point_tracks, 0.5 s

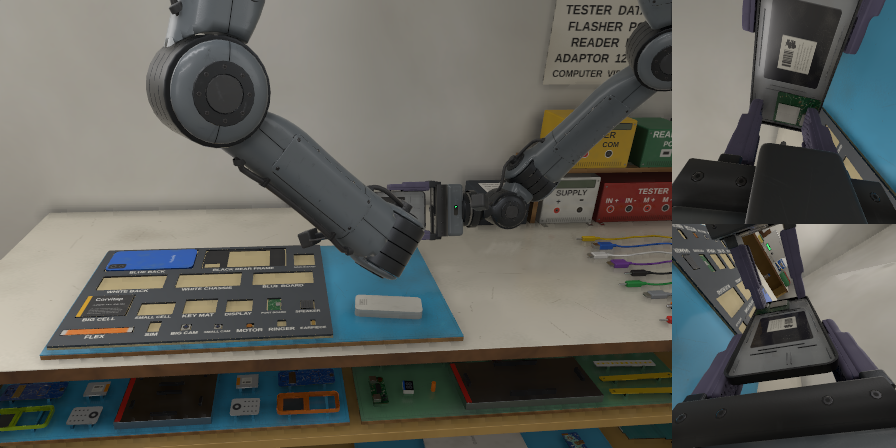R 109 -23 981, -100 3 -9, -2 -100 -7, 77. L 30 -17 943, -10 -16 98, 2 99 16, 44. Base. Camera 499, 1 -91 -40
0: (457.1, 208.5, 0.992)
1: (394.2, 236.5, 0.984)
2: (393.4, 184.0, 0.978)
10: (362.1, 224.0, 0.825)
11: (352.3, 230.9, 0.948)
12: (351.8, 195.3, 0.937)
base: (0.000, 0.000, 0.000)

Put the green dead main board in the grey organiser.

0: (457.0, 208.3, 0.993)
1: (394.2, 232.4, 0.984)
2: (393.5, 187.6, 0.978)
10: (373.8, 217.6, 0.816)
11: (363.3, 229.0, 0.936)
12: (362.5, 201.9, 0.934)
